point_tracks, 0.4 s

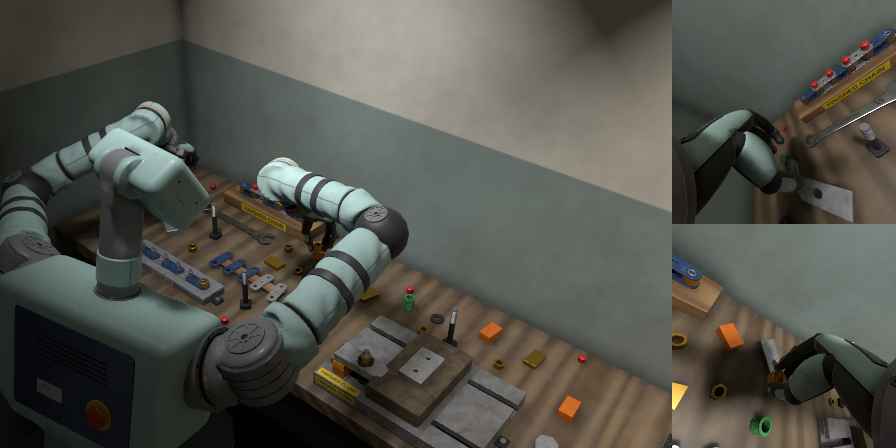R -39 46 1486, -7 87 49, 91 -15 39, 13, tips 13 26 104, 17 53 105, 3 51 105. L -352 -107 1624, -5 84 54, -39 49 -78, 16, tips 14 -20 91, 14 -59 92, 5 -37 63. Base. Camera 942, 4 -84 -55
0: (320.4, 194.6, 1.426)
1: (309.7, 245.6, 1.479)
2: (324.1, 243.1, 1.492)
3: (0.013, 0.026, 0.104)
4: (0.017, 0.053, 0.105)
5: (0.003, 0.051, 0.105)
10: (181.1, 130.4, 1.559)
11: (180.5, 180.4, 1.611)
12: (189.0, 173.8, 1.638)
13: (0.014, -0.020, 0.091)
14: (0.014, -0.059, 0.092)
15: (0.005, -0.037, 0.063)
base: (0.000, 0.000, 0.000)

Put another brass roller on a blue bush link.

0: (265.1, 196.3, 1.414)
1: (258.0, 248.8, 1.462)
2: (265.4, 246.3, 1.475)
3: (0.014, 0.036, 0.101)
4: (0.017, 0.045, 0.103)
5: (0.004, 0.048, 0.104)
10: (181.0, 130.6, 1.559)
11: (180.4, 180.6, 1.610)
12: (189.0, 173.9, 1.638)
15: (0.005, -0.037, 0.062)
